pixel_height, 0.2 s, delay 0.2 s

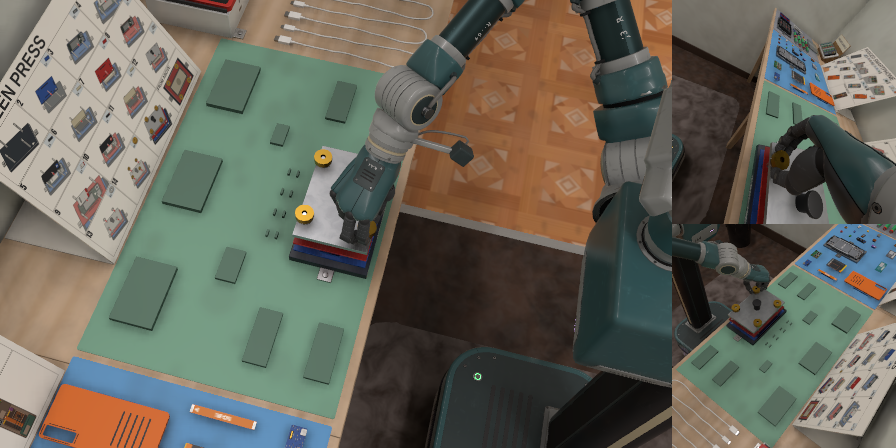R 68 962 539, 0 100 0, -57 0 -82, 22, tips 15 26 124, 24 62 126, 6 63 125, -10 43 56, -22 42 51. Base. Camera 1051, 2 87 49, 100 -2 0

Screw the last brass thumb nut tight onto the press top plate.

R366226089500503500504t500497500i500501500m500503501r500500500l500500500 B500500500
